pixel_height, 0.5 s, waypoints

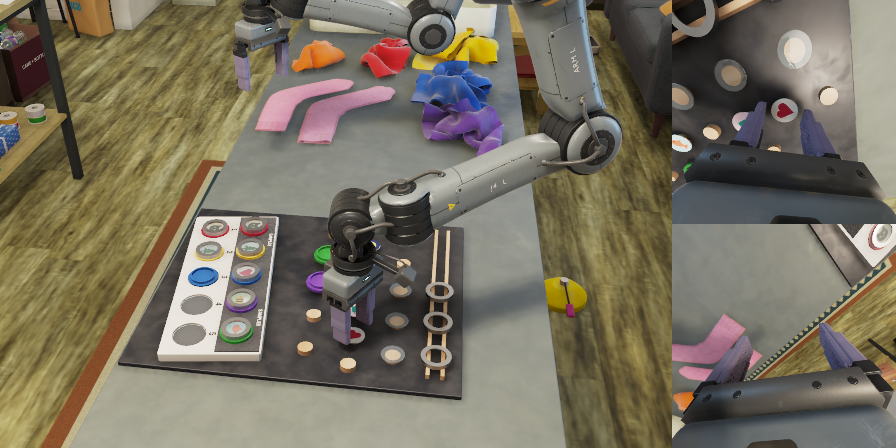R -156 622 1484, 0 100 0, -69 0 -73, 94. L 21 819 928, 1 100 0, -62 0 -78, 49. Base. Camera 859, 0 56 83, 100 1 0

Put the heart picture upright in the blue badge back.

R263076237 L352329029500500500489 B500500500
